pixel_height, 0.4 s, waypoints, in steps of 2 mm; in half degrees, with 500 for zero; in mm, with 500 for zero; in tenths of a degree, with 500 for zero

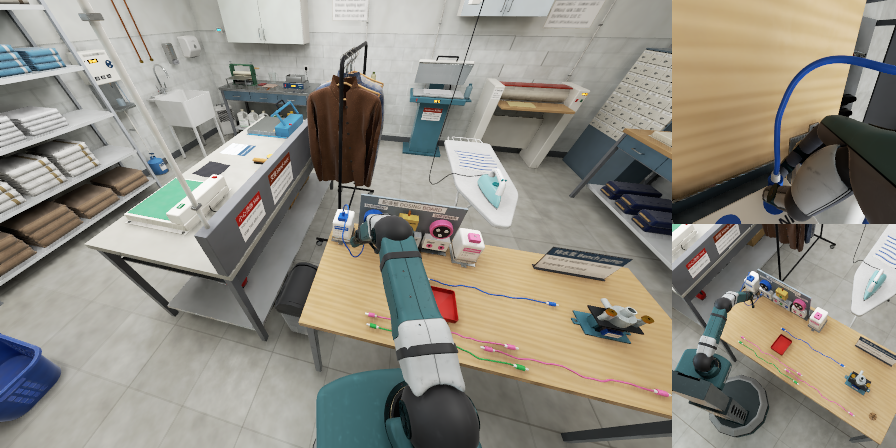R 145 844 772, 52 52 68, -77 62 12, 3, tips 16 33 124, 16 58 125, 7 45 63. Base. Camera 1726, 0 69 72, 100 0 0

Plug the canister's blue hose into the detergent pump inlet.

R364237442500500500497t504532485i506469484m500499501 B500500499
